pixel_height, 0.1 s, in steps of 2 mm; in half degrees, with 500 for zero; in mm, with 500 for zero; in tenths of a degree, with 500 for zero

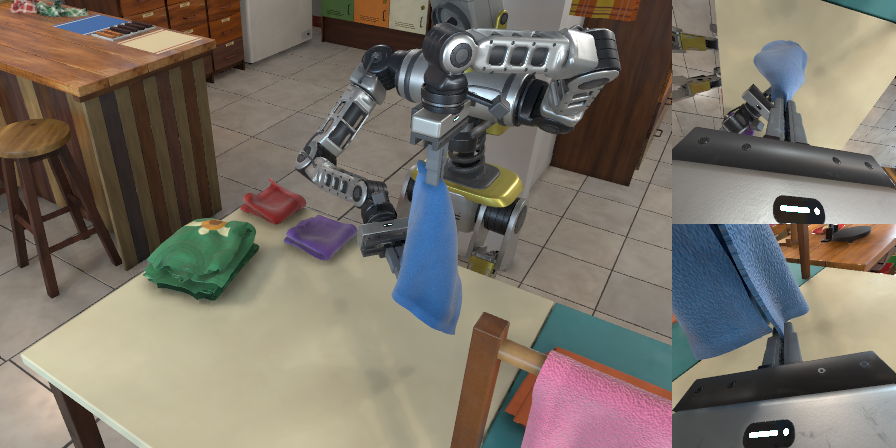R 132 688 839, 27 30 -91, -96 0 -28, 3. L 164 464 826, 0 100 0, -57 0 -82, 4. Base. Camera 1659, 0 56 83, 100 -1 0

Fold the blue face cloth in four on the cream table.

R401271488503497502497 L435175597500506500496 B500500500
